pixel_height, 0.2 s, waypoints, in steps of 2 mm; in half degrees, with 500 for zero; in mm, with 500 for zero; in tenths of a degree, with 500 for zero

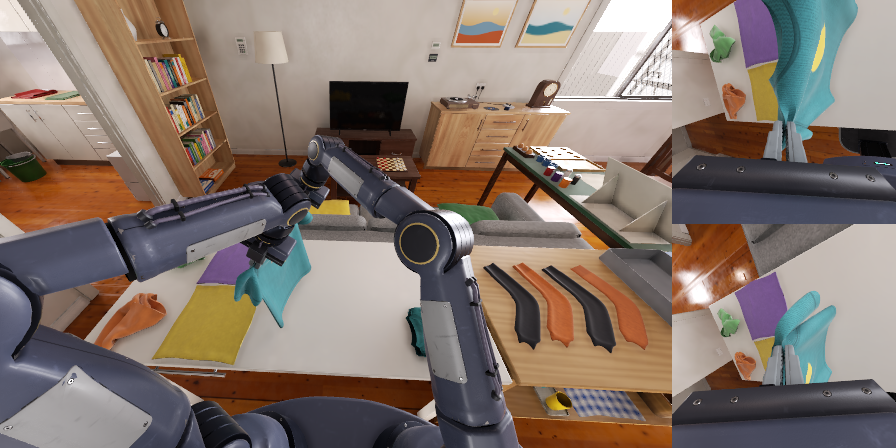R -122 416 533, -45 88 14, 84 47 -26, 3. L -188 417 337, -46 88 13, 84 47 -26, 5. Base. Camera 1596, 0 66 75, 100 0 0

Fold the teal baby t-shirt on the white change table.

R286208589501488502497 L253262589501489501502 B500500500
